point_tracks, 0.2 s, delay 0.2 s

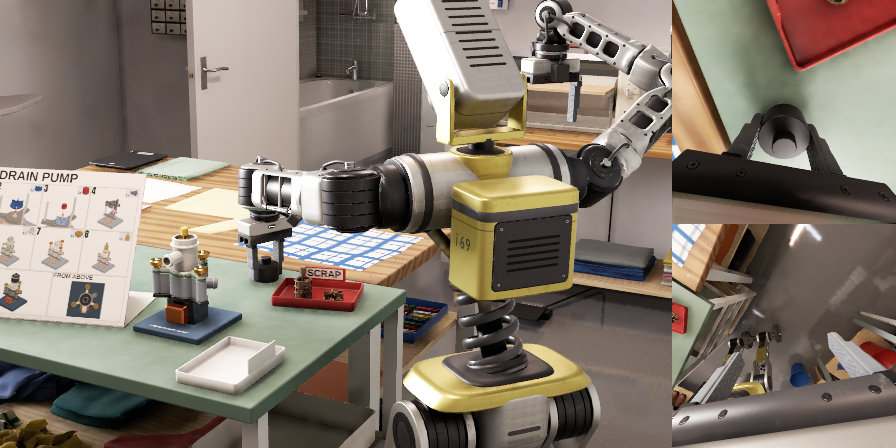R 432 -218 2028, 0 96 27, 93 -10 36, 110. L -151 103 2140, 0 96 27, -76 18 -63, 54. Base. Camera 704, 0 -96 -27
0: (549.9, 57.5, 1.995)
1: (519.0, 118.6, 2.004)
2: (572.9, 114.7, 2.051)
10: (263.9, 217.0, 2.108)
11: (251.1, 274.1, 2.117)
12: (278.4, 267.1, 2.163)
base: (0.000, 0.000, 0.000)

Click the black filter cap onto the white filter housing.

0: (550.1, 57.6, 1.995)
1: (519.2, 118.6, 2.004)
2: (573.1, 114.7, 2.051)
10: (258.2, 193.9, 2.073)
11: (247.1, 251.6, 2.086)
12: (271.2, 245.8, 2.126)
